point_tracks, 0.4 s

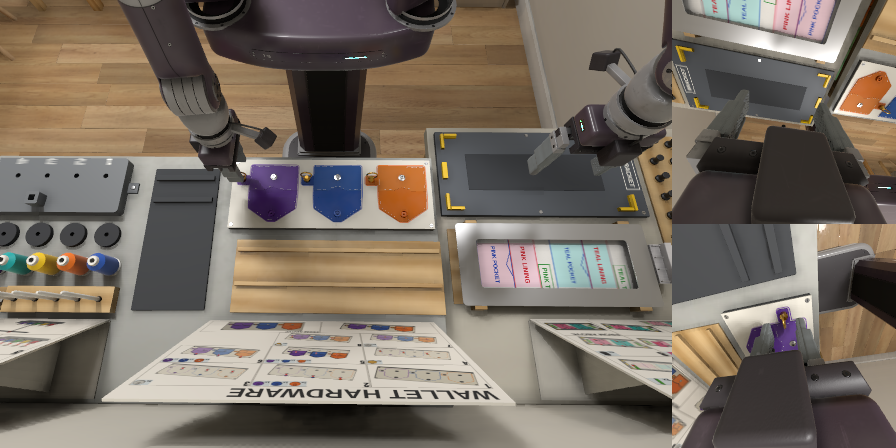R -196 -112 683, 0 32 95, 3 -95 32, 34. L 375 -96 563, 0 32 95, -100 -1 1, 94. Base. Camera 682, 0 -32 -95
0: (215.4, 131.5, 0.569)
1: (233.7, 178.5, 0.674)
2: (237.0, 154.1, 0.691)
10: (625.1, 118.9, 0.449)
11: (531.4, 163.2, 0.564)
12: (602.0, 163.8, 0.563)
base: (0.000, 0.000, 0.000)

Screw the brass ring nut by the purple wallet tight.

0: (218.6, 106.7, 0.520)
1: (245.3, 167.1, 0.621)
2: (235.0, 130.7, 0.646)
10: (624.9, 118.6, 0.450)
11: (531.3, 163.1, 0.564)
12: (601.9, 163.6, 0.563)
